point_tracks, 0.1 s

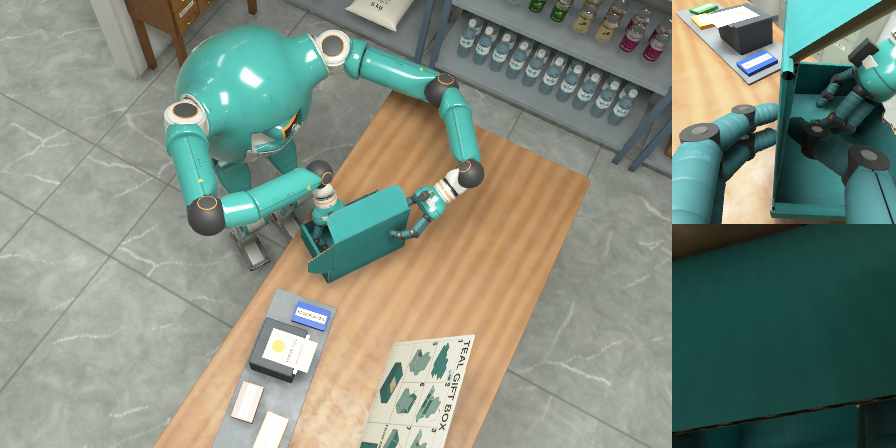R 5 56 1705, 20 77 61, 94 -33 11, 40, tips 0 -30 145, 12 27 146, -12 28 147. L 145 12 1595, -79 58 20, -48 -79 38, 4, tips 0 10 143, 12 -11 145, -12 -12 145. Base. Camera 1572, 4 -44 -89
0: (327.5, 209.1, 1.632)
1: (326.4, 247.3, 1.701)
2: (347.1, 239.9, 1.708)
3: (0.000, -0.030, 0.145)
4: (0.012, 0.027, 0.146)
5: (-0.012, 0.028, 0.147)
10: (430.7, 200.0, 1.571)
11: (389.6, 224.0, 1.600)
12: (394.6, 231.6, 1.591)
13: (0.000, 0.010, 0.143)
14: (0.012, -0.011, 0.145)
15: (-0.012, -0.012, 0.145)
base: (0.000, 0.000, 0.000)

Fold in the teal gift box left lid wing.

0: (327.2, 211.3, 1.639)
1: (325.1, 249.3, 1.709)
2: (347.0, 241.6, 1.716)
3: (0.000, -0.032, 0.146)
4: (0.012, 0.032, 0.148)
5: (-0.012, 0.027, 0.147)
10: (430.5, 200.5, 1.572)
11: (389.7, 224.9, 1.600)
12: (393.8, 231.3, 1.592)
13: (0.000, 0.007, 0.142)
14: (0.012, -0.009, 0.144)
15: (-0.012, -0.010, 0.144)
